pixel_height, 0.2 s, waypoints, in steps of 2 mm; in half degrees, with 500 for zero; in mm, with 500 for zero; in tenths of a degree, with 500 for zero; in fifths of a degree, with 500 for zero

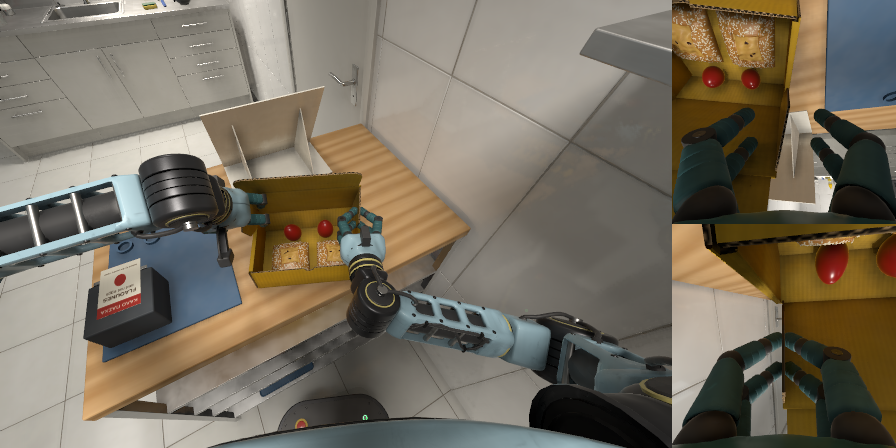R 45 435 353, -4 24 97, -100 -3 -3, 0, tips 19 -7 130, 19 6 130, -19 6 130, -19 -7 129. L -187 395 325, -5 84 53, -98 5 -17, 61, tips 18 39 131, 19 -38 131, -19 -39 131, -19 39 131. Base. Head -6 52. Camera 1481, 0 79 61, 100 0 0

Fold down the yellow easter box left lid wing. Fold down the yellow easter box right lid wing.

R355218523500500499500t499522487i500469477m500470478r500530479 L211214559500500500502t500500500i500500500m500500500r500500500 B500500500
